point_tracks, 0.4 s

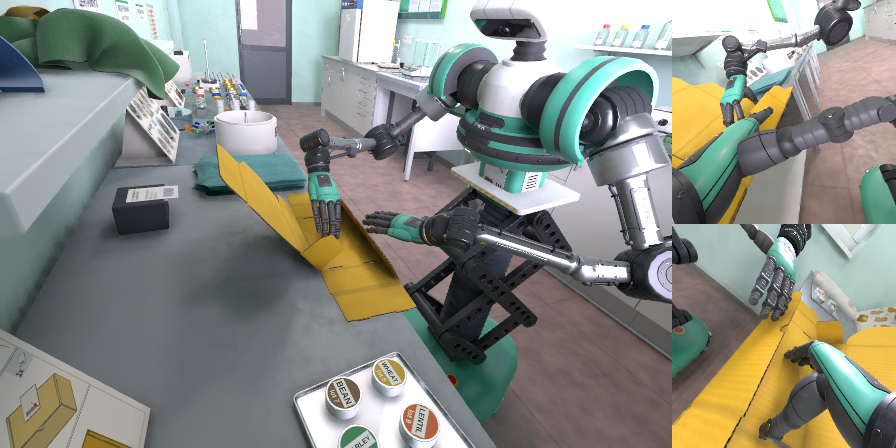R -22 0 895, -8 88 47, 34 47 -82, 96, tips 16 -13 122, 21 104 125, 3 107 125, -12 107 122, -28 103 103. L 160 53 835, -9 60 79, 68 62 -39, 96, tips 122 -1 32, 27 -144 97, 4 -153 102, -17 -145 98, -35 -119 90. Base. Camera 1244, 7 -86 -50
0: (329.9, 181.0, 0.838)
1: (320.1, 213.5, 0.942)
2: (334.1, 233.8, 0.847)
3: (0.016, -0.013, 0.122)
4: (0.021, 0.104, 0.125)
5: (0.003, 0.107, 0.125)
6: (-0.012, 0.107, 0.122)
7: (-0.028, 0.103, 0.103)
10: (412.5, 214.1, 0.740)
11: (417.5, 259.5, 0.812)
12: (382.3, 229.5, 0.858)
13: (0.122, -0.001, 0.032)
14: (0.027, -0.144, 0.097)
15: (0.004, -0.153, 0.102)
16: (-0.017, -0.145, 0.098)
17: (-0.035, -0.119, 0.090)
base: (0.000, 0.000, 0.000)

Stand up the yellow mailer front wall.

0: (329.3, 187.6, 0.848)
1: (320.7, 219.5, 0.950)
2: (333.9, 238.9, 0.862)
3: (0.013, -0.008, 0.123)
4: (0.021, 0.106, 0.124)
5: (0.006, 0.105, 0.126)
7: (-0.029, 0.105, 0.102)
10: (403.3, 221.2, 0.740)
11: (409.0, 265.7, 0.813)
12: (374.2, 235.7, 0.858)
16: (-0.017, -0.145, 0.097)
17: (-0.039, -0.121, 0.088)
